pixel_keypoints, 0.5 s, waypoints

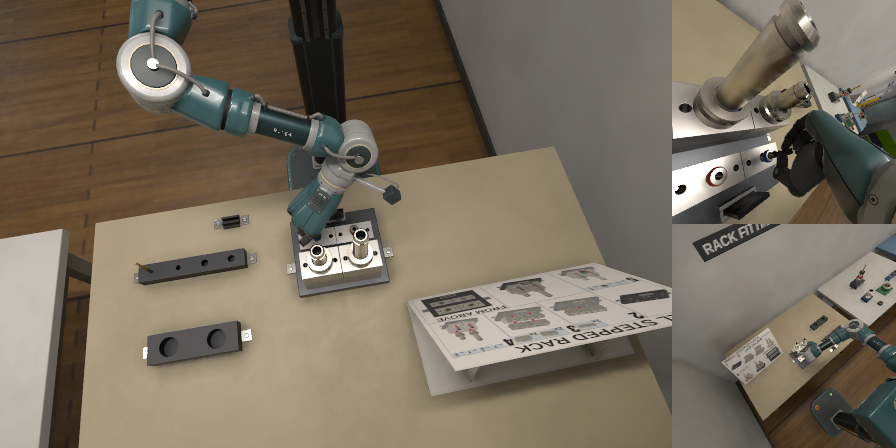R -48 15 822, -16 32 93, -59 73 -35, 1, tips 18 34 106, 19 54 108, 6 45 63, -10 43 55, -22 42 51. Base. Camera 869, -5 -37 -93

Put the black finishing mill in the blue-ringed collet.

R483478499480502501472517498t500494500i499507500m500500500r500499500l500500500 B500500500
